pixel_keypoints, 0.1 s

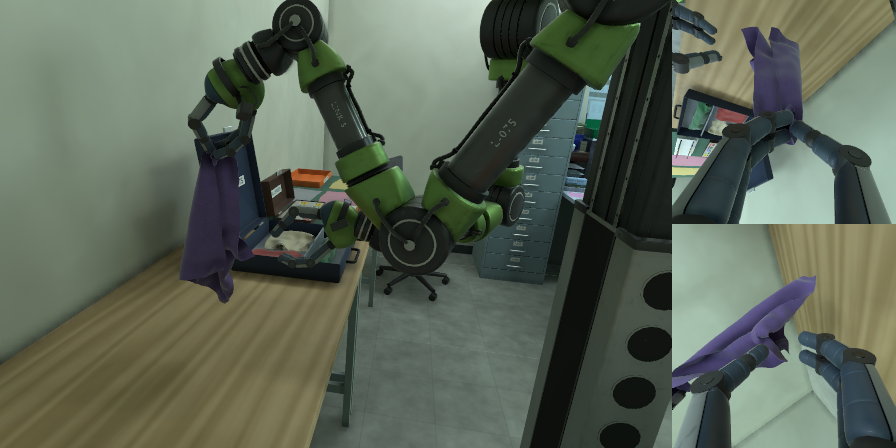R -100 39 795, -94 34 10, 34 94 2, 32, tips 0 -25 145, 12 24 147, -12 24 147. L -198 -129 714, -38 72 58, -89 -12 -44, 0, tips 0 16 143, 12 1 145, -12 2 144. Base. Camera 1356, 5 -95 -31

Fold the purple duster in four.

R506500491440508485450550496t500500500i500500500m500500500 L400290500t500475487i500519489m500517489 B500500500
